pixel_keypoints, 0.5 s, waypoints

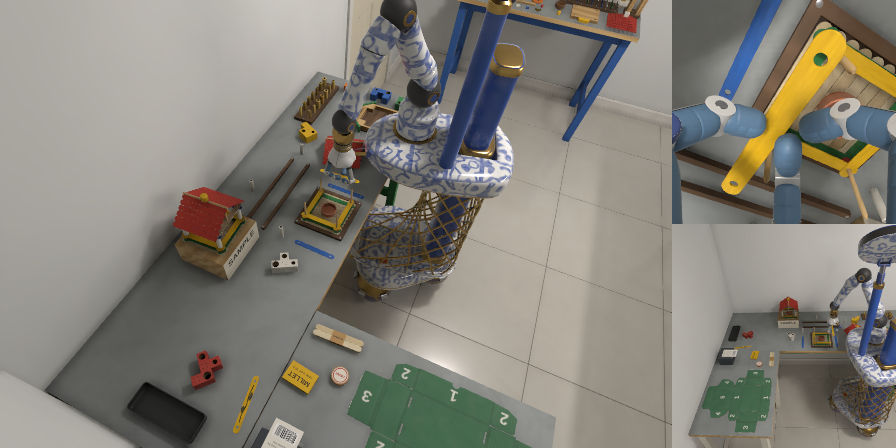R 16 -158 1457, -3 60 80, -43 72 -55, 16, tips 0 -21 133, 17 10 130, -4 5 132. Base. Camera 1183, 3 -60 -80

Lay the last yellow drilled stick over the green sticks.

R505394497505429494503435500t500503498i500500500m501496498 B500500500
